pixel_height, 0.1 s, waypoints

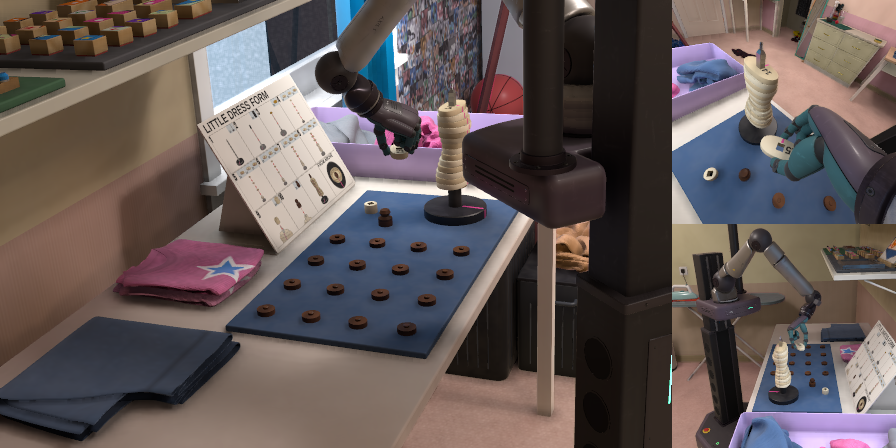R 84 587 1833, -1 91 41, 100 0 1, 19, tips 15 22 124, 15 68 126, 6 44 66, -10 41 59, -21 41 53. Base. Camera 783, -3 37 93, 100 7 0

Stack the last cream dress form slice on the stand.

R424091294500536500486t500507499i501493499m500500500r500499500l501500500 B499500500
